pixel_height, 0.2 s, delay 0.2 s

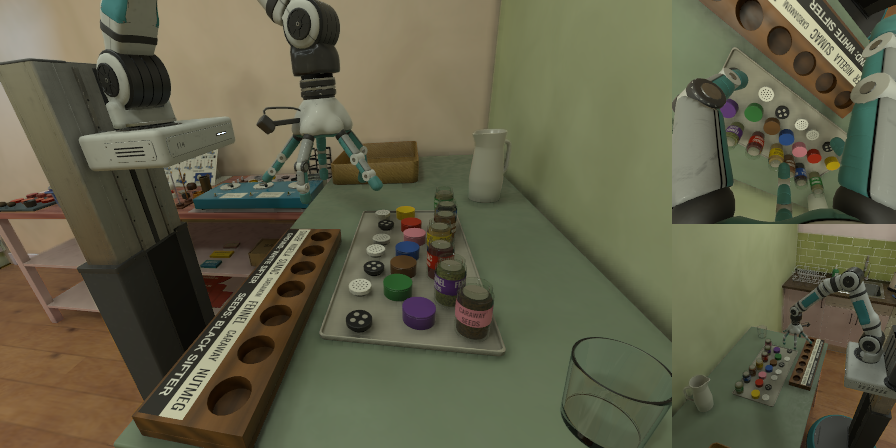R -30 158 560, 0 100 0, 48 0 88, 132, tips 0 -74 147, 113 -37 129, 43 60 147, -43 60 147, -113 -37 129. Base. Camera 390, -4 40 92, 100 9 0

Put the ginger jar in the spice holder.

R349186216500532499471t500510500i500500500m489485500r511485500l500500500
